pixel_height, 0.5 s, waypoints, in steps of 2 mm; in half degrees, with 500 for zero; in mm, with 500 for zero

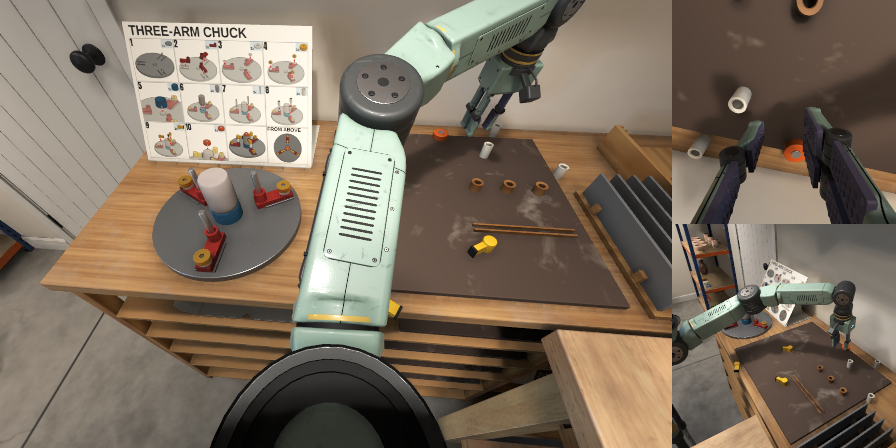R 324 362 589, -4 98 17, -98 0 -19, 36. Camera 1337, 0 78 63, 100 0 0

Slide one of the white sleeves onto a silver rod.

R495129474503503500500
